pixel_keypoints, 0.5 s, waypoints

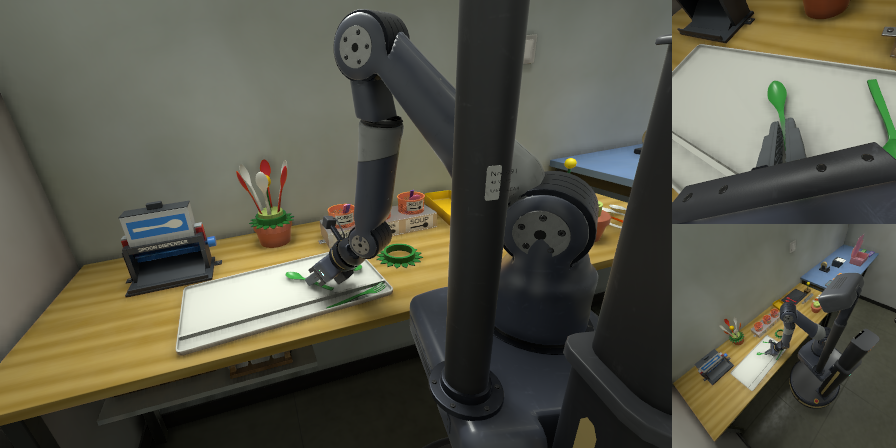R -57 133 838, -56 48 68, 57 -38 73, 8. Base. Camera 468, -9 -91 -39

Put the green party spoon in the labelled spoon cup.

R516452490491504496502497498 B500500500
